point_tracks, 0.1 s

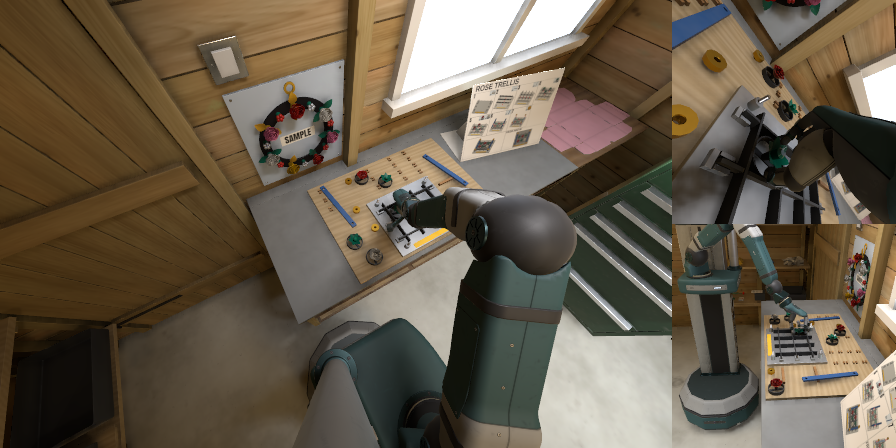R 245 -61 852, 25 30 92, -22 -91 35, 25, tips 16 20 123, 16 76 124, 6 43 71. Base. Head 63 63. Camera 1585, 0 -46 -89
0: (399.9, 193.8, 0.742)
1: (401.4, 212.2, 0.844)
2: (397.6, 201.8, 0.860)
3: (0.016, 0.020, 0.123)
4: (0.016, 0.076, 0.124)
5: (0.006, 0.043, 0.071)
base: (0.000, 0.000, 0.000)
head: (1.099, 1.098)

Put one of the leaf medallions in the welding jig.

0: (401.8, 186.8, 0.725)
1: (402.5, 209.5, 0.824)
2: (397.7, 194.5, 0.847)
3: (0.015, 0.005, 0.124)
4: (0.015, 0.083, 0.125)
5: (0.006, 0.043, 0.073)
